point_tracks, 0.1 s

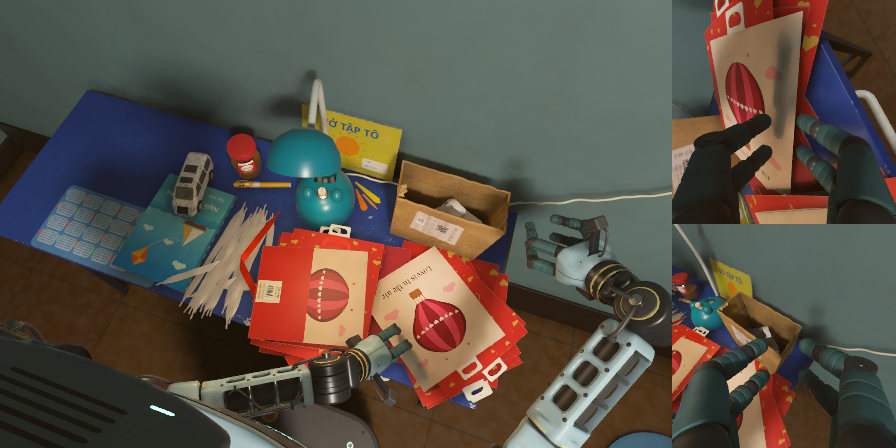R 355 16 774, -22 -45 87, 96 -28 10, 30, tips 19 -23 131, 19 23 131, -19 23 131, -19 -23 131. L 122 249 940, 60 -5 80, -57 67 48, 24, tips 19 20 131, 19 -20 131, -19 -20 131, -19 21 132. Camera 987, -3 -44 -90
0: (594.1, 270.5, 0.670)
1: (530.3, 236.6, 0.771)
2: (556.7, 228.4, 0.777)
3: (0.019, -0.023, 0.131)
4: (0.019, 0.023, 0.131)
5: (-0.019, 0.023, 0.131)
6: (-0.019, -0.023, 0.131)
10: (361.7, 360.6, 0.844)
11: (387.4, 349.4, 0.950)
12: (400.9, 337.8, 0.929)
13: (0.019, 0.020, 0.131)
14: (0.019, -0.020, 0.131)
15: (-0.019, -0.020, 0.131)
16: (-0.019, 0.021, 0.132)

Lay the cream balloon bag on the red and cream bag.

0: (594.1, 270.4, 0.670)
1: (530.3, 236.5, 0.771)
2: (556.7, 228.4, 0.777)
10: (366.4, 357.6, 0.845)
11: (391.6, 346.7, 0.951)
12: (405.1, 335.2, 0.930)
14: (0.019, -0.021, 0.130)
15: (-0.019, -0.021, 0.130)
16: (-0.019, 0.020, 0.131)
